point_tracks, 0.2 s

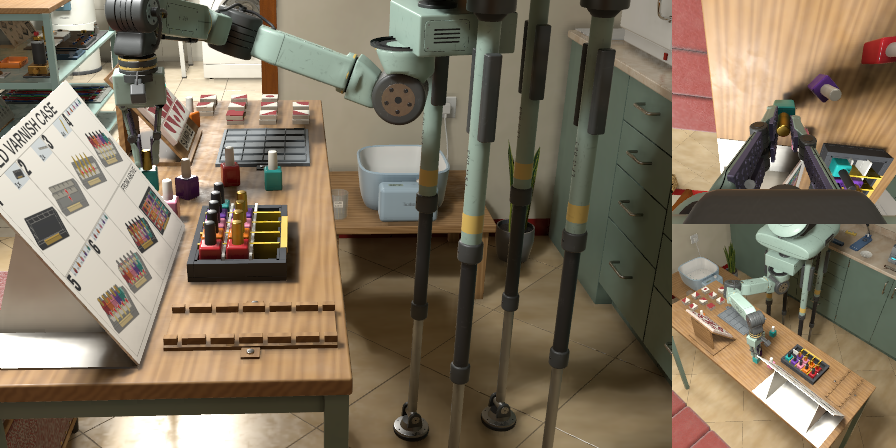R -331 -123 1435, 0 92 40, 99 -7 16, 15. Base. Camera 562, 1 -92 -40
0: (139.2, 85.5, 1.388)
1: (135.4, 153.5, 1.433)
2: (155.8, 152.5, 1.438)
base: (0.000, 0.000, 0.000)

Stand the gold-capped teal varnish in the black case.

0: (144.5, 61.5, 1.362)
1: (142.5, 131.3, 1.408)
2: (159.0, 130.6, 1.412)
